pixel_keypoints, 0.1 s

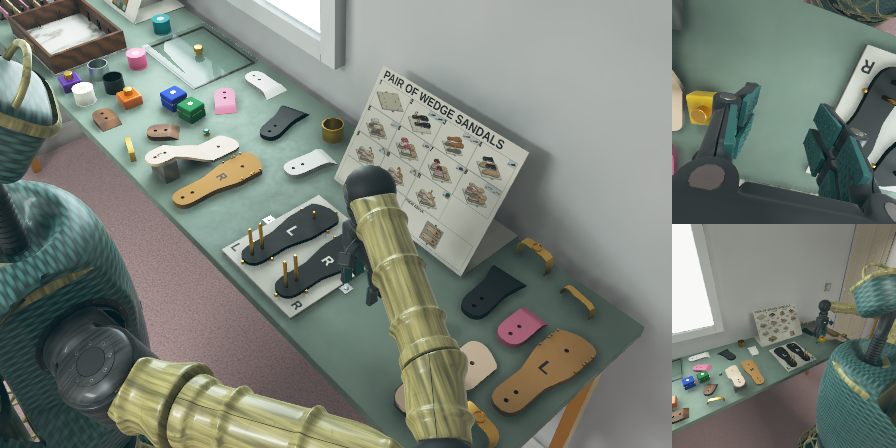R 55 109 1324, 0 71 70, -64 -54 54, 59. Base. Camera 1138, 0 -71 -70

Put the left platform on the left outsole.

R561540482573626482542586485 B500500500
